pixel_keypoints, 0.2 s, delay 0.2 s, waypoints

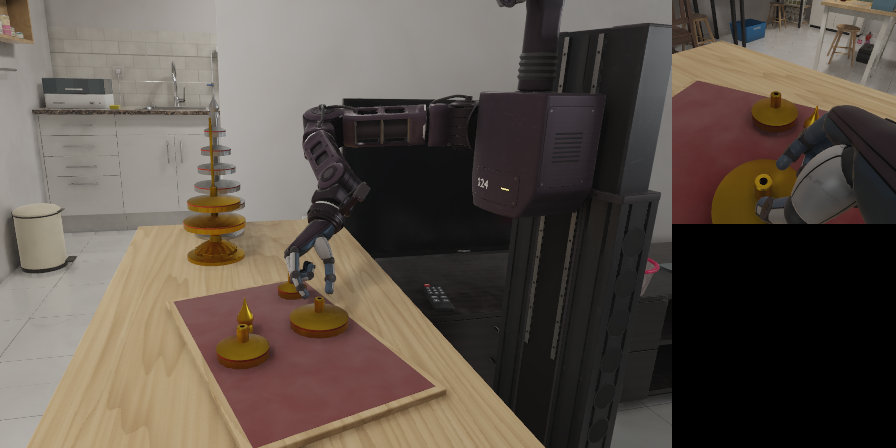R -31 102 773, 25 93 -27, -89 11 -44, 16, tips 12 19 105, 13 59 106, 5 36 62, -8 33 55, -18 33 50. Base. Camera 372, 2 -96 -27

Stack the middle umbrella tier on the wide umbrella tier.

R465502495493607494471612494t500500500i500499500m500500499l500500499 B500500500
